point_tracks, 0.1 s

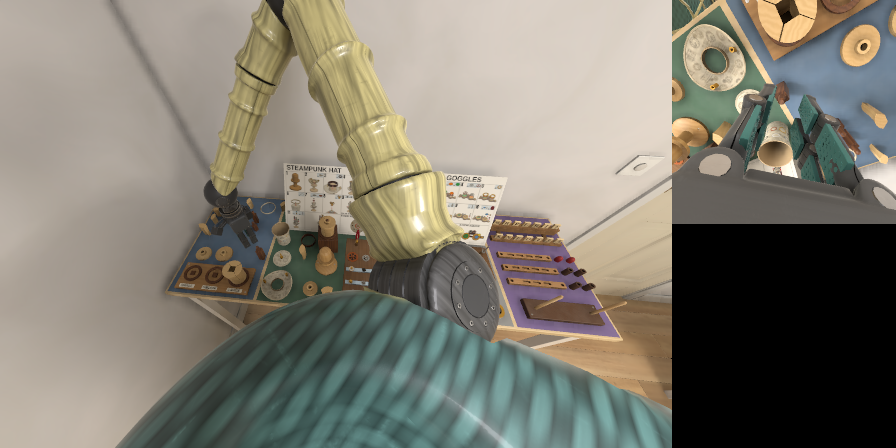R -323 51 818, 1 60 80, -63 -61 47, 29. Base. Camera 848, 0 -61 -79
0: (234.5, 216.2, 0.723)
1: (249.5, 241.2, 0.807)
2: (243.5, 232.6, 0.830)
base: (0.000, 0.000, 0.000)

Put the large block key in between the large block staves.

0: (236.7, 221.0, 0.742)
1: (251.2, 245.0, 0.826)
2: (245.3, 236.4, 0.849)
